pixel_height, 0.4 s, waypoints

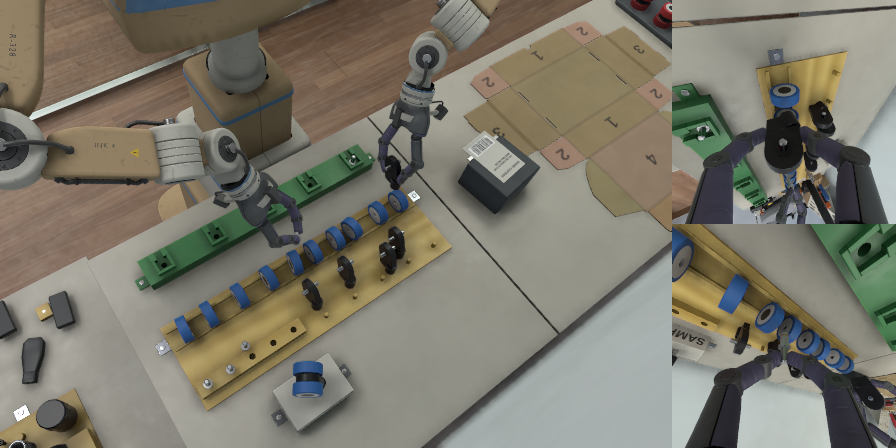R 2 842 423, 56 82 -14, 24 0 97, 3, tips 0 -10 146, 0 10 146. L 193 844 570, -12 87 -48, 52 -36 -77, 32, tips 0 23 145, 0 -25 146. Base. Camera 942, 8 88 47, 100 -9 0

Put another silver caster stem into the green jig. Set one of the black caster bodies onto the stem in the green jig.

R304188093500499500497t500510495i500486493 L365149092501500501485t500471486i500545475 B500500499
